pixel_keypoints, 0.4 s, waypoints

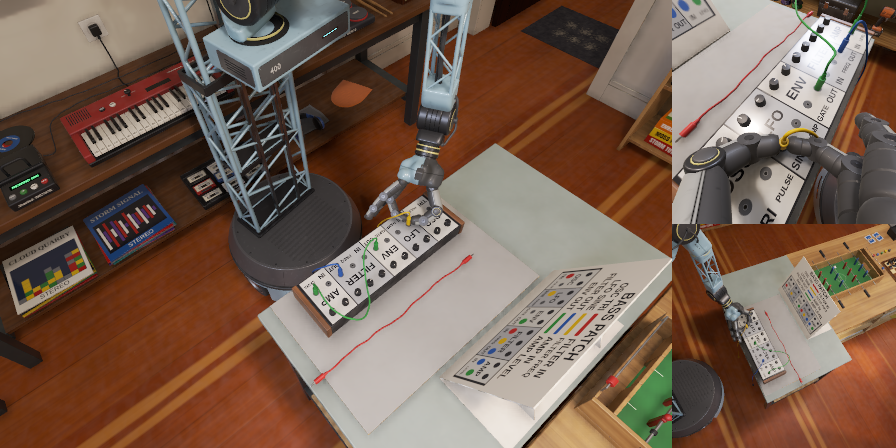R 191 -5 1106, -21 95 25, -93 -28 25, 5, tips 0 -16 157, 30 100 174, 0 13 159, -30 100 175. Base. Camera 1787, -6 -57 -82

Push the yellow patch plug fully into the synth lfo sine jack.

R581435509573502510567499508t500517489i500495502m500473482r500496501
